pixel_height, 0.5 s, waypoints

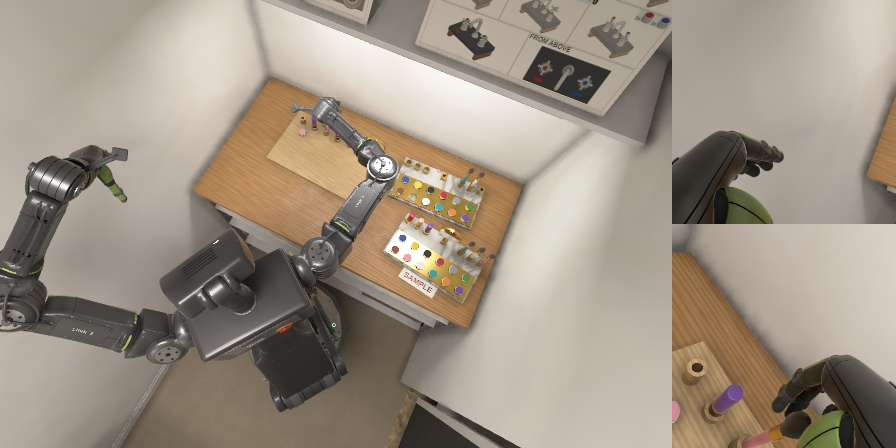R -47 1190 831, 0 100 0, 11 0 99, 34, tips 15 22 124, 23 71 125, 6 71 125, -10 40 66, -21 39 59. L -523 769 378, 0 100 0, 47 0 -88, 96, tips 15 12 123, 21 -106 124, 4 -106 125, -13 -107 122, -28 -104 102. Base. Camera 1304, 0 95 32, 100 0 0

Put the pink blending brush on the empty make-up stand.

R324118115500501500489t500505500i500494500m500494500r500500500l500500499 L114176535500499500500 B500500500
